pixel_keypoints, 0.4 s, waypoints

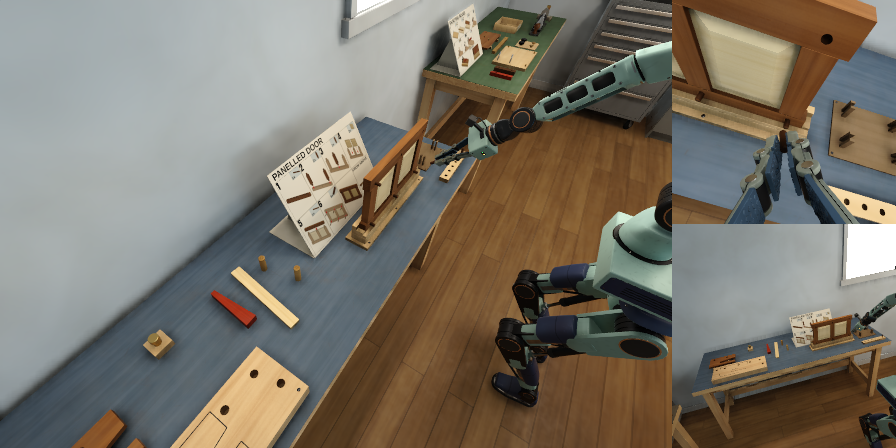R 360 -221 1107, -57 22 79, 14 -93 35, 9. Base. Camera 835, 1 -67 -74

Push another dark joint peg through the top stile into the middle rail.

R632408428593413421595408419 B500500500
